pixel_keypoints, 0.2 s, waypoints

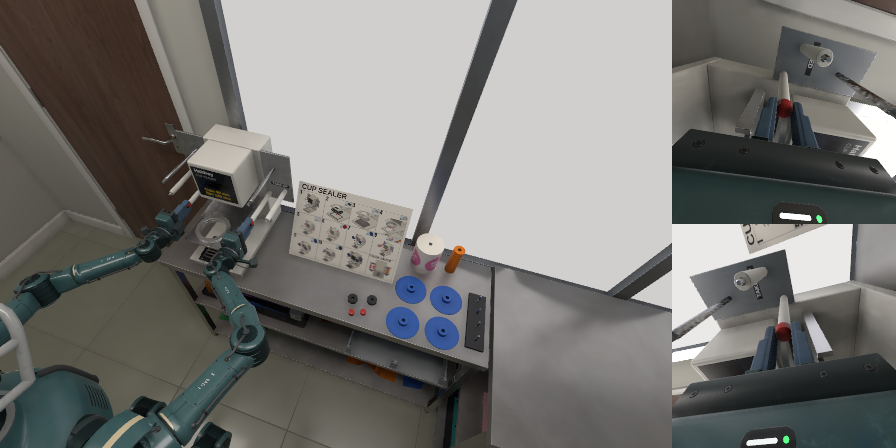R -301 -1 1152, 31 -72 62, -3 65 76, 20. L -537 -64 1198, 31 -72 62, 3 -64 -77, 20. Base. Camera 1077, 3 -64 -76

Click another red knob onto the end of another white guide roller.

R395538499412496506413502493 L330508499350469506352475493 B500500500
